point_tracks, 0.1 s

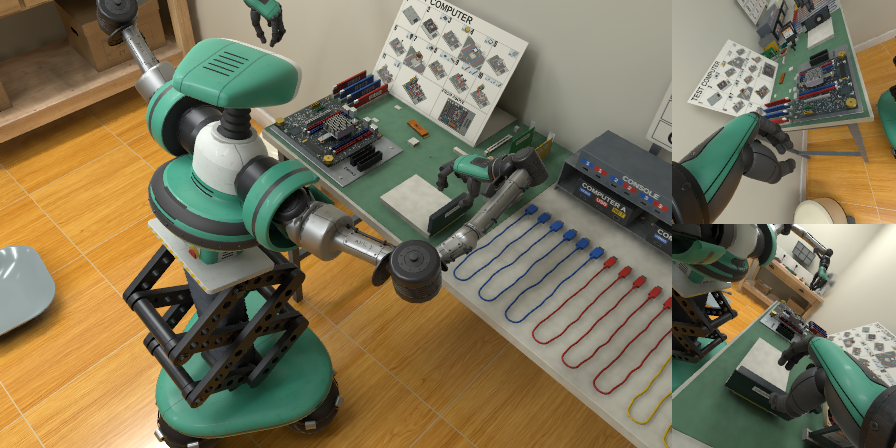R 271 -71 1421, -21 56 80, -66 -68 30, 44, tips 15 17 124, 24 76 125, 7 76 125, -10 40 66, -21 39 60. L -192 -524 1749, 1 67 74, -94 -24 24, 13, tips 15 -33 125, 24 -61 126, 7 -61 126, -10 -41 66, -21 -39 59. Base. Camera 1964, -1 -67 -74
0: (472.6, 159.1, 1.325)
1: (462.3, 201.7, 1.411)
2: (442.4, 183.2, 1.431)
3: (0.015, 0.017, 0.124)
4: (0.024, 0.076, 0.125)
5: (0.007, 0.076, 0.125)
6: (-0.010, 0.040, 0.066)
7: (-0.021, 0.039, 0.060)
10: (263.2, -0.8, 1.660)
11: (262.2, 37.8, 1.753)
12: (272.8, 39.9, 1.745)
13: (0.015, -0.033, 0.125)
14: (0.024, -0.061, 0.126)
15: (0.007, -0.061, 0.126)
16: (-0.010, -0.041, 0.066)
17: (-0.021, -0.039, 0.059)
base: (0.000, 0.000, 0.000)

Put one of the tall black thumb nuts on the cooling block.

0: (473.4, 144.9, 1.322)
1: (463.0, 188.6, 1.408)
2: (443.0, 170.2, 1.427)
6: (-0.010, 0.040, 0.065)
7: (-0.021, 0.039, 0.059)
10: (263.2, -0.9, 1.660)
11: (262.1, 37.8, 1.753)
12: (272.9, 39.8, 1.745)
13: (0.015, -0.032, 0.125)
15: (0.007, -0.060, 0.126)
17: (-0.021, -0.040, 0.059)
